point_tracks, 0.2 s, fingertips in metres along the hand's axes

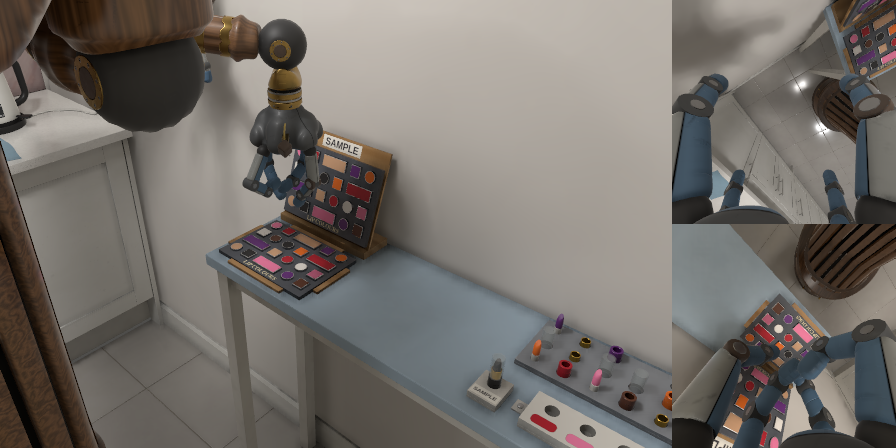R -88 -56 1106, 0 85 52, -74 -35 57, 25, tips 0 -22 179, 34 0 132, 1 23 179, 17 0 149. L -385 -357 1328, 0 86 51, 89 24 -40, 195, tips 0 110 179, 110 0 179, 0 -110 179, -110 0 179. Base. Camera 709, 0 -86 -52
0: (285.9, 135.1, 1.044)
1: (297.2, 197.4, 1.093)
2: (280.7, 189.9, 1.119)
3 thumb: (0.000, -0.022, 0.179)
4 index: (0.034, 0.000, 0.132)
5 middle: (0.001, 0.023, 0.179)
6 ring: (0.017, 0.000, 0.149)
10: (159.2, 13.3, 1.267)
11: (204.8, 74.2, 1.286)
12: (132.2, 61.9, 1.371)
13 thumb: (0.000, 0.110, 0.179)
14 index: (0.110, 0.000, 0.179)
15 middle: (0.000, -0.110, 0.179)
16 ring: (-0.110, 0.000, 0.179)
base: (0.000, 0.000, 0.000)

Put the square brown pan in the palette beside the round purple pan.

0: (280.3, 113.9, 1.055)
1: (291.5, 176.6, 1.105)
2: (275.4, 169.6, 1.131)
4 index: (0.035, 0.000, 0.132)
10: (159.4, 13.6, 1.267)
11: (204.9, 74.6, 1.286)
12: (132.3, 62.2, 1.371)
